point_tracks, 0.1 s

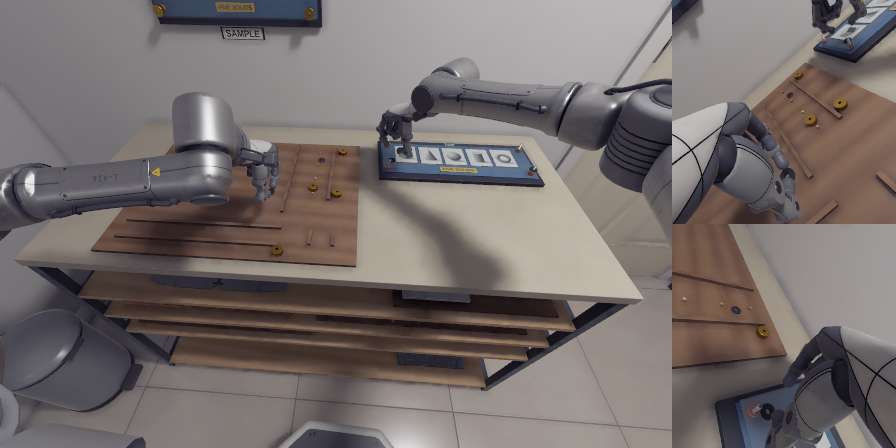R 153 -203 782, -1 66 75, -64 -58 51, 16, tips 16 28 122, 18 74 124, 7 47 80, -11 44 71. L -141 -71 620, 0 67 74, -21 72 -66, 4, tips 17 -36 122, 19 -64 124, 7 -48 70, -11 -45 61. Base. Camera 518, 0 -66 -75
0: (399.5, 104.4, 0.693)
1: (396.9, 150.6, 0.773)
2: (386.9, 144.6, 0.791)
3: (0.016, 0.028, 0.122)
4: (0.018, 0.074, 0.124)
5: (0.007, 0.047, 0.080)
6: (-0.011, 0.044, 0.071)
10: (257.5, 140.2, 0.531)
11: (266.7, 193.5, 0.612)
12: (270.7, 186.2, 0.628)
13: (0.017, -0.036, 0.122)
14: (0.019, -0.064, 0.124)
15: (0.007, -0.048, 0.070)
16: (-0.011, -0.045, 0.061)
base: (0.000, 0.000, 0.000)

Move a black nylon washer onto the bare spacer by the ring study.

0: (399.5, 105.6, 0.695)
1: (396.9, 151.6, 0.775)
2: (387.0, 145.6, 0.794)
3: (0.016, 0.027, 0.122)
10: (257.4, 140.2, 0.531)
11: (267.0, 192.9, 0.614)
12: (270.3, 186.8, 0.627)
13: (0.017, -0.041, 0.121)
14: (0.020, -0.059, 0.122)
